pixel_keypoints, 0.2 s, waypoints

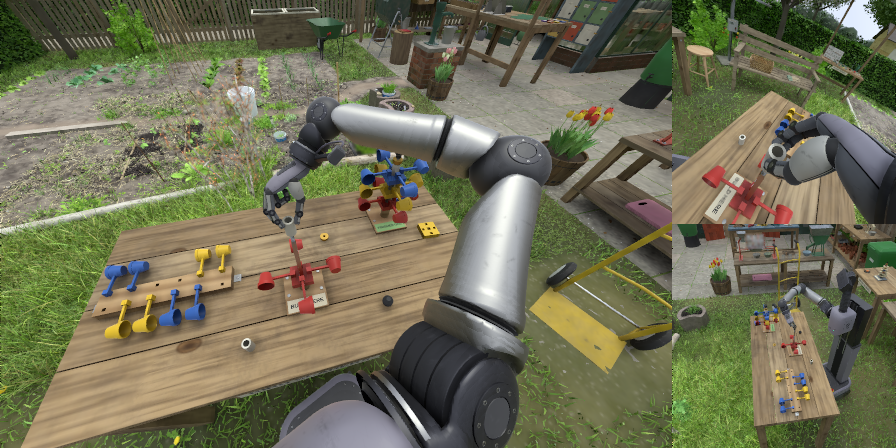R -95 -7 446, 9 91 41, -97 17 -16, 16, tips 14 24 104, 20 53 105, 6 53 105, -9 37 46. Base. Head -33 50. Camera 645, 0 -64 -77

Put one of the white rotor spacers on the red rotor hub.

R443417544459503536449505541t501513496i499493498m500493497r500500500 E501500
